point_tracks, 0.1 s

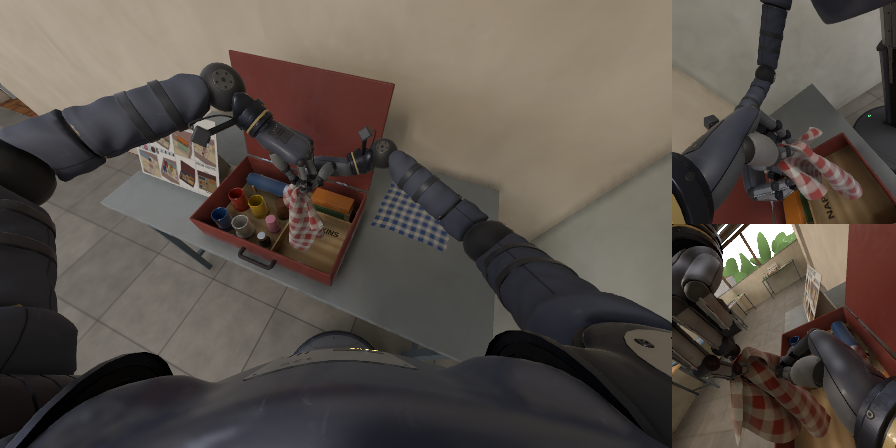R -84 -86 576, -61 79 -5, -75 -56 35, 0, tips 14 44 125, 19 52 126, 6 47 125, -10 40 61, -21 40 55. L -76 -86 501, 16 58 80, -91 -23 35, 0, tips 15 -40 125, 24 -53 126, 4 -49 126, -10 -43 56, -22 -42 51. Base. Head -3 58. Camera 727, 0 -53 -85
0: (331.2, 153.6, 0.582)
1: (305.3, 191.7, 0.573)
2: (299.8, 187.7, 0.580)
3: (0.014, 0.044, 0.125)
4: (0.019, 0.052, 0.126)
5: (0.006, 0.047, 0.125)
6: (-0.010, 0.040, 0.061)
7: (-0.021, 0.040, 0.055)
10: (282.3, 136.5, 0.405)
11: (297.1, 183.6, 0.505)
12: (304.7, 185.1, 0.497)
13: (0.015, -0.040, 0.125)
14: (0.024, -0.053, 0.126)
15: (0.004, -0.049, 0.126)
16: (-0.010, -0.043, 0.056)
17: (-0.022, -0.042, 0.051)
base: (0.000, 0.000, 0.000)
head: (-0.053, 1.013)

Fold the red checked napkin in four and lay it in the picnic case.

3: (0.018, 0.076, 0.110)
4: (0.020, 0.035, 0.118)
5: (0.004, 0.033, 0.116)
6: (-0.010, 0.040, 0.059)
7: (-0.021, 0.040, 0.054)
10: (282.3, 136.5, 0.405)
11: (297.1, 183.5, 0.504)
12: (304.7, 185.1, 0.497)
13: (0.018, -0.067, 0.114)
14: (0.021, -0.040, 0.120)
15: (0.005, -0.037, 0.119)
16: (-0.010, -0.043, 0.055)
head: (-0.053, 1.011)
